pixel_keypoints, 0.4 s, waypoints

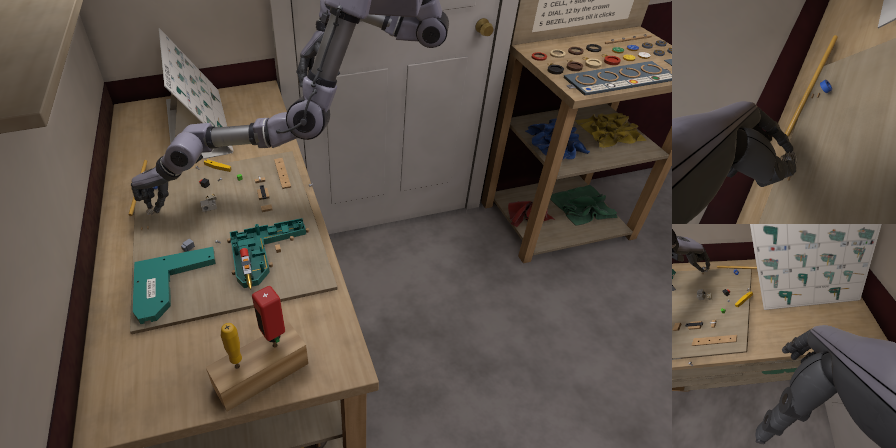R -51 -455 1664, 29 94 18, -89 20 40, 96, tips 15 -12 123, 26 105 124, 5 106 125, -16 106 122, -40 102 103. L -496 -47 1445, -16 86 49, 93 29 -22, 4, tips 15 -33 124, 22 -59 126, 5 -44 63, -12 -42 56, -28 -40 51. Base. Camera 1846, -4 -73 -68

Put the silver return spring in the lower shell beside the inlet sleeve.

R471223500 L333399459339465459332463456t503488497i499512496m500500500r500500500l500500500 B500500500
